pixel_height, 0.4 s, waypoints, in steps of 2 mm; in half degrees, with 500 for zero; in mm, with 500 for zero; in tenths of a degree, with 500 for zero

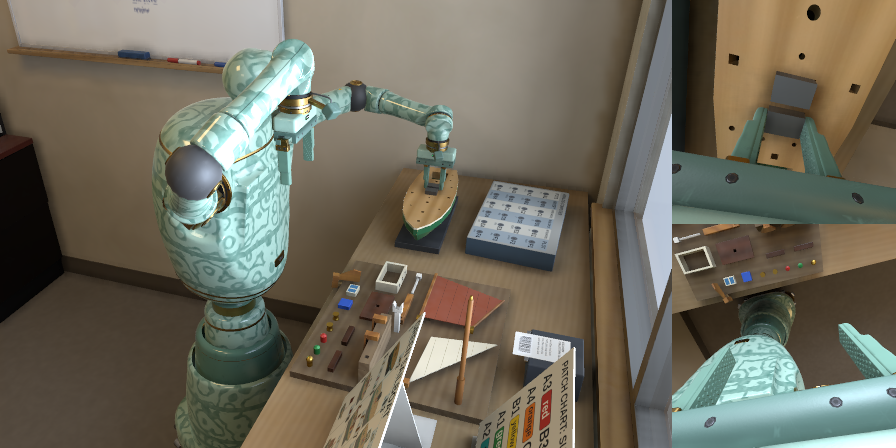R -82 522 1136, 0 100 0, -33 0 -95, 110. L 294 848 1700, 0 100 1, -95 0 32, 35. Base. Camera 1800, 0 50 87, 100 1 0

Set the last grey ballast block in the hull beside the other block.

R297165639500500500500 L433184477500501501515 B500500500
